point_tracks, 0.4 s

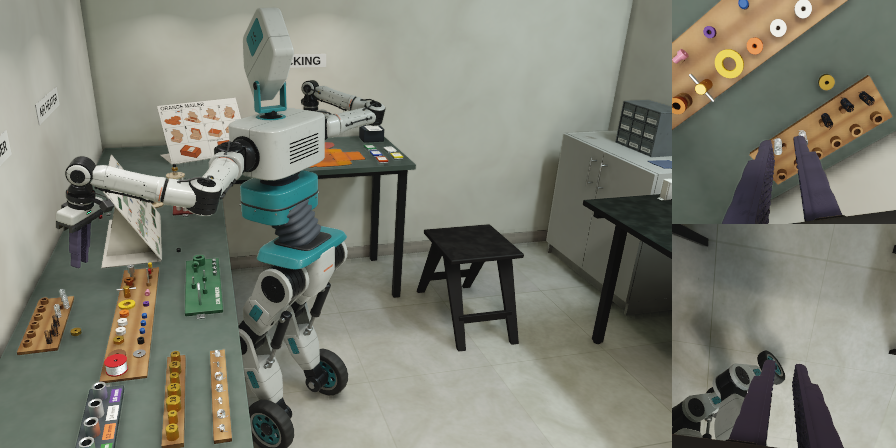R -105 -326 2584, 1 95 32, 97 -8 22, 19. L -682 96 1585, -20 88 44, -25 39 -89, 21. Base. Camera 899, 1 -92 -39
0: (310.1, 119.9, 2.546)
1: (306.3, 147.9, 2.580)
2: (315.1, 147.5, 2.588)
10: (79.3, 219.5, 1.532)
11: (73.6, 262.6, 1.567)
12: (83.4, 255.7, 1.603)
base: (0.000, 0.000, 0.000)

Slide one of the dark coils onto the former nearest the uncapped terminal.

0: (310.1, 120.0, 2.546)
1: (306.3, 148.0, 2.580)
2: (315.1, 147.5, 2.588)
10: (54.5, 235.6, 1.452)
11: (47.3, 281.5, 1.480)
12: (55.5, 273.7, 1.518)
